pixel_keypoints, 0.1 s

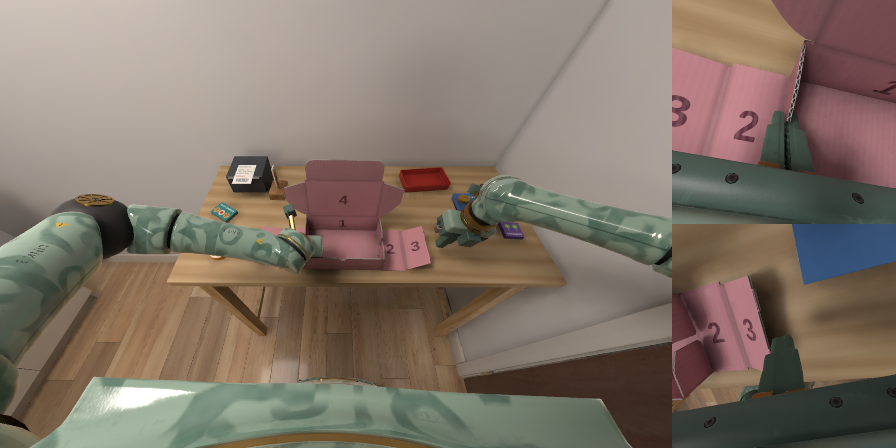R 279 49 618, -19 47 86, 98 14 15, 0. L -86 50 664, 1 -1 100, 100 2 -1, 2. Base. Head 2 53. Camera 1409, 0 -60 -80

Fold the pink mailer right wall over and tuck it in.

R634497513599528510606529510 L462532502472525502467525501 B500500500
